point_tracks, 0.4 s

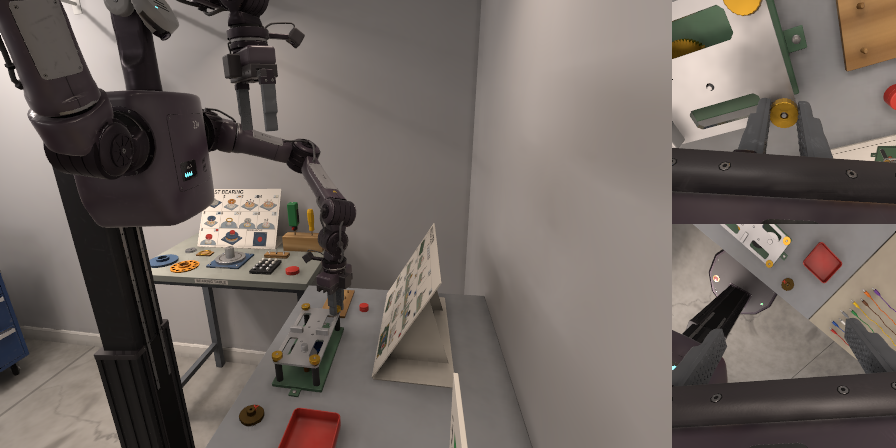R -141 -181 657, 5 95 30, 54 22 -81, 110. L 2 241 1041, 5 95 30, 57 -28 77, 23. Base. Camera 622, -5 -95 -30
0: (248.9, 50.1, 0.621)
1: (245.1, 122.8, 0.710)
2: (271.2, 122.8, 0.604)
10: (333.5, 268.8, 1.005)
11: (339.9, 303.7, 1.058)
12: (331.3, 310.6, 1.024)
base: (0.000, 0.000, 0.000)

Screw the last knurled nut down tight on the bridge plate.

0: (249.0, 50.1, 0.622)
1: (245.2, 122.8, 0.710)
2: (271.3, 122.8, 0.604)
10: (333.5, 268.6, 1.005)
11: (340.9, 305.5, 1.047)
12: (330.3, 308.5, 1.035)
